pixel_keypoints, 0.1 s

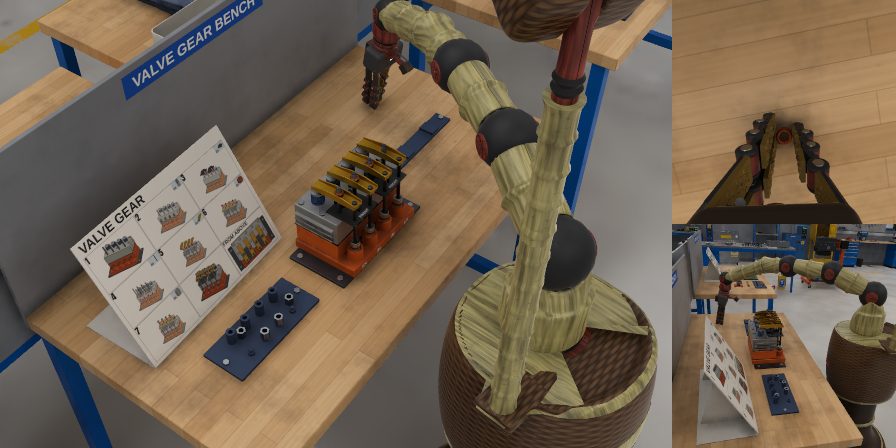R 101 -332 2290, -10 59 80, 71 -52 48, 18. Base. Camera 1451, -2 -69 -72

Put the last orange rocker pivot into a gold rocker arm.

R544259499533312500541305498 B500500500
